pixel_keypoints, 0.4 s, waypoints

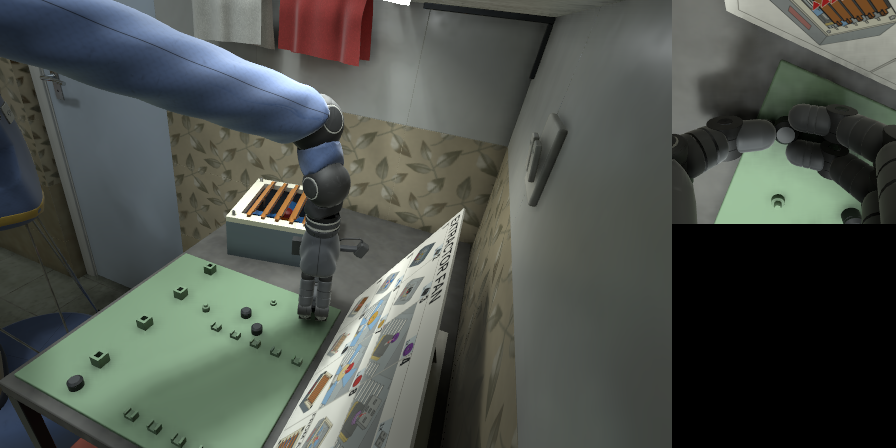R -42 160 727, -10 86 51, -4 51 -86, 8, tips 0 -18 160, 15 13 161, -15 13 161. Base. Camera 521, 11 -86 -50

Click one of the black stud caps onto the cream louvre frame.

R483546501478615496477626505t500508495i500494497m500494496 B500500500
